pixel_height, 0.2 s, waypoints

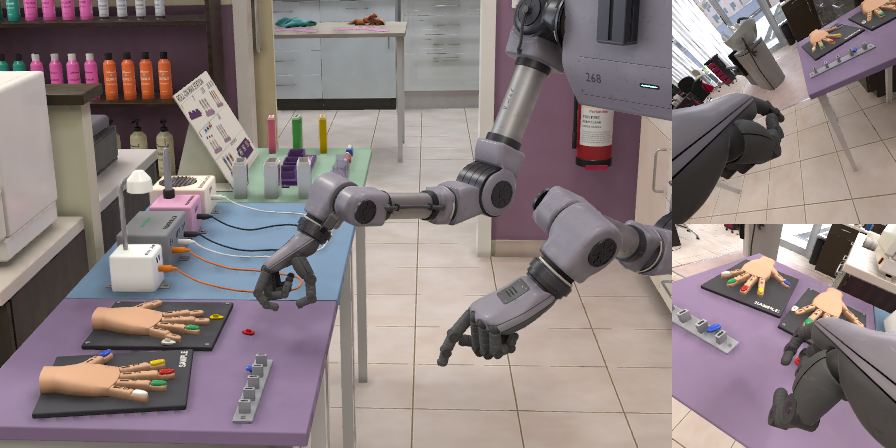R -102 685 1675, 8 94 -32, -100 7 -4, 17, tips 15 24 109, 23 69 110, 5 43 74, -11 41 66, -27 38 59. L 197 614 1292, -11 99 7, 98 9 19, 0, tips 27 -83 88, 26 -110 121, 5 -41 64, -11 -37 59, -27 -37 55. Base. Camera 739, -1 30 95, 100 2 0

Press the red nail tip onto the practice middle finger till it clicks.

R271310049490536500499t500500500i500500500m500500500r500500500l500500500 L488362124t500500500i500499500m500501500r500500500l500500500 B500500500
